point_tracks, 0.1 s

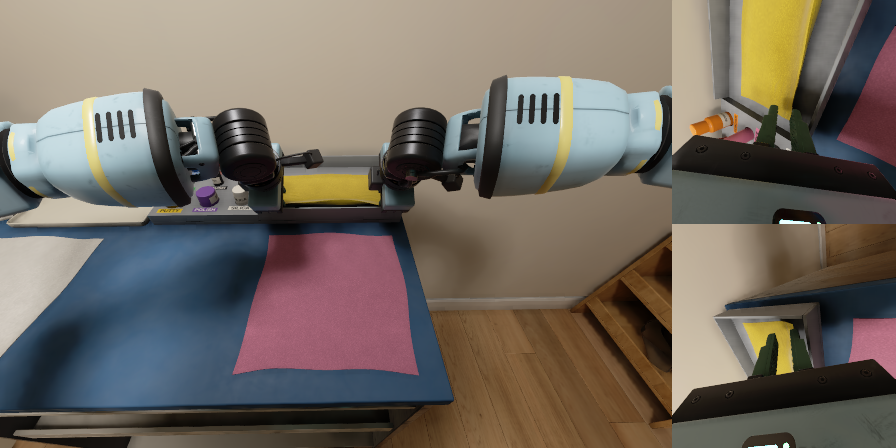R 101 -59 538, -2 20 98, 0 98 -20, 18. L -117 -58 537, 0 20 98, 1 98 -20, 18. Base. Head 0 45. Camera 387, 0 -71 -71
0: (398.0, 172.1, 0.421)
1: (382.9, 186.1, 0.542)
2: (383.7, 203.6, 0.534)
10: (262.8, 172.7, 0.420)
11: (278.5, 204.2, 0.533)
12: (279.1, 186.6, 0.541)
base: (0.000, 0.000, 0.000)
head: (-0.001, 0.786)

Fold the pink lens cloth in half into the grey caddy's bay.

0: (399.4, 168.6, 0.408)
1: (383.6, 183.8, 0.529)
2: (384.4, 201.7, 0.521)
10: (260.7, 169.8, 0.408)
11: (277.2, 202.7, 0.521)
12: (277.9, 184.7, 0.529)
